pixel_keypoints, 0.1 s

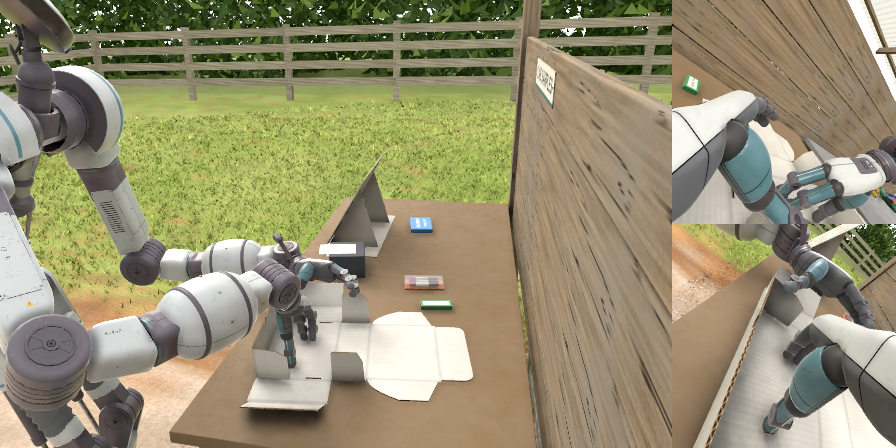R -90 292 1346, 12 94 32, 27 -35 90, 92, tips 20 4 156, 29 117 155, 6 116 155. L -47 179 1436, -6 51 -86, -97 16 17, 119, tips 24 30 142, 30 -146 143, 6 -147 144. Base. Camera 758, -3 -94 -34

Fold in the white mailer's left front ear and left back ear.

R456622504455706507468674497t502506501i501491501m500498500 L490555487461603487514591487t490499500m500500500 B500500500
